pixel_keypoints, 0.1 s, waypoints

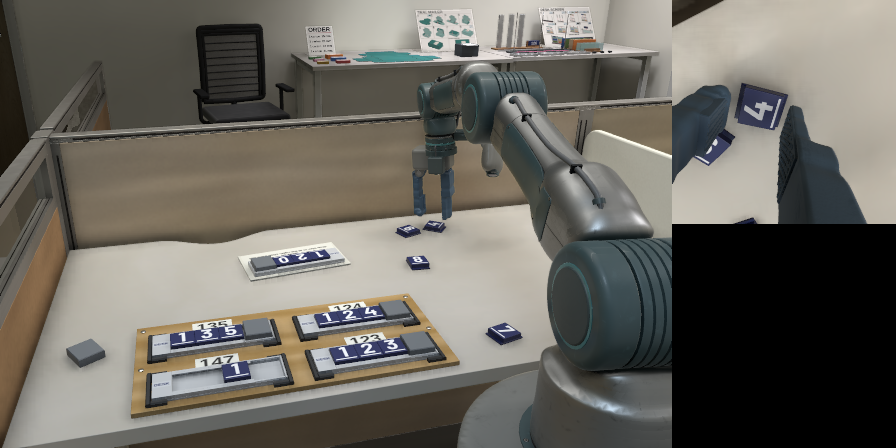R 238 -25 1358, 10 94 32, 89 5 -45, 44. Base. Camera 532, 0 -93 -38

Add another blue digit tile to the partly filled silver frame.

R603403500 B500500500
